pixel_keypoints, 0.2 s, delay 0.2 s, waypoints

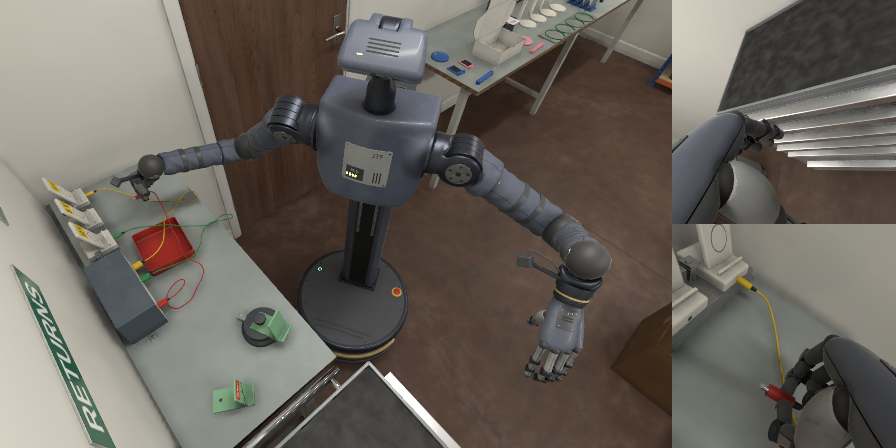R -668 -91 1326, -15 70 70, -70 -58 42, 0, tips 18 37 105, 19 56 107, 6 45 62, -10 44 55, -22 42 51. L 412 258 809, -4 61 80, 31 -75 59, 96, tips 15 12 123, 21 -106 124, 4 -106 125, -13 -107 122, -28 -104 102. Base. Camera 1107, 4 -61 -79

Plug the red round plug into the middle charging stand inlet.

R290424530298466528296461528t505527481i507473476m500499499r500500500l500500500 L722647500 B500500500
